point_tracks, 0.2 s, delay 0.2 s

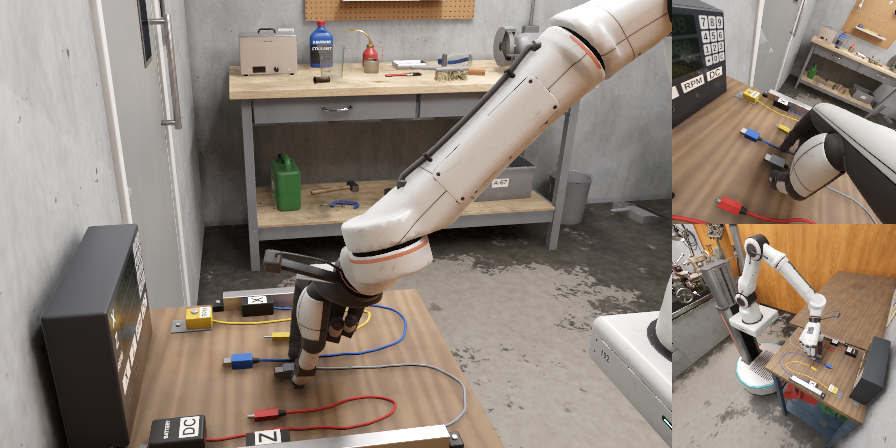R -53 192 869, -27 90 35, -14 -40 91, 23, tips 21 35 176, 22 97 178, 9 61 105, -14 57 94, -30 56 85. Base. Camera 547, 0 -92 -40
0: (319.5, 286.1, 0.826)
1: (298.7, 368.5, 0.849)
2: (296.1, 350.3, 0.888)
3: (0.021, 0.035, 0.176)
4: (0.022, 0.097, 0.178)
5: (0.009, 0.061, 0.105)
6: (-0.014, 0.057, 0.094)
7: (-0.030, 0.056, 0.085)
base: (0.000, 0.000, 0.000)

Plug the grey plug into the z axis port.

0: (319.2, 286.9, 0.827)
1: (298.3, 366.5, 0.856)
2: (296.5, 354.0, 0.882)
3: (0.022, 0.043, 0.176)
4: (0.023, 0.085, 0.178)
5: (0.009, 0.062, 0.106)
7: (-0.029, 0.056, 0.084)
